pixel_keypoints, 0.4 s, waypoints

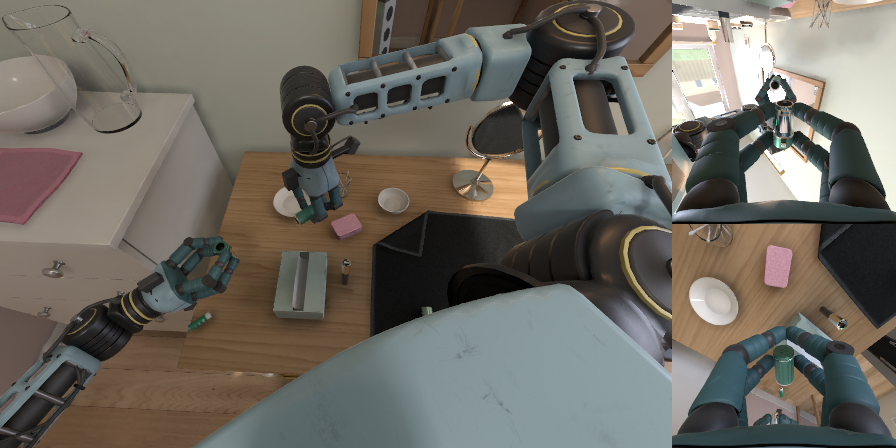R -37 -34 532, 0 53 85, 60 68 -43, 0, tips 19 -4 131, 19 9 130, -19 18 131, -19 -18 131. L -201 53 488, 80 -55 24, -59 -67 45, 14, tips 19 15 130, 19 -15 130, -19 -17 130, -19 16 130. Base. Head -31 57. Camera 621, 0 -54 -84

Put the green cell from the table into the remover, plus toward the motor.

R475407494477469495483479495t500502499i500497499m500496499r500504499 L323605496385539489390551502t500485494i500527485m500528486r500469481 B474570437
